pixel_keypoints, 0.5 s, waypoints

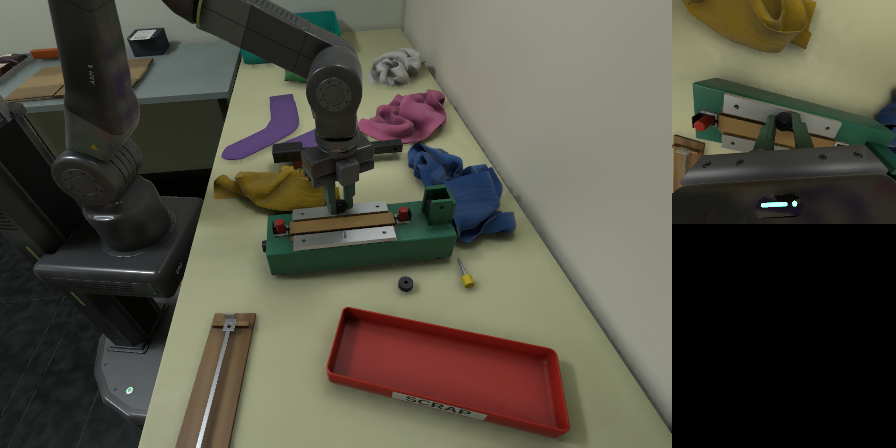R 7 -37 655, 4 71 71, 90 -33 29, 23. Base. Camera 529, -4 -71 -71

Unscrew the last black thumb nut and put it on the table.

R500385500502474499502463501 B500500500
